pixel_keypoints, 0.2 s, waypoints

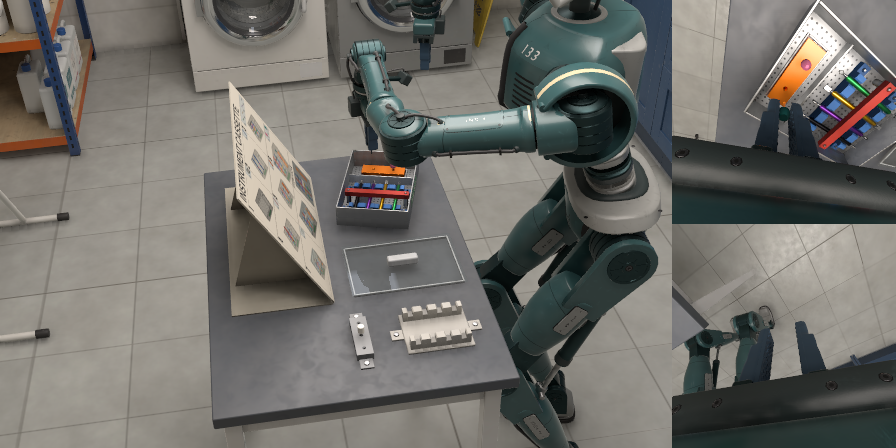R 214 -389 2178, 6 79 61, 17 -61 78, 26. L 78 -178 1983, 6 80 60, 22 58 -79, 12. Base. Camera 1968, -5 -80 -60

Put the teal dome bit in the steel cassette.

R588187500 L533305500536381503534374498 B500500500
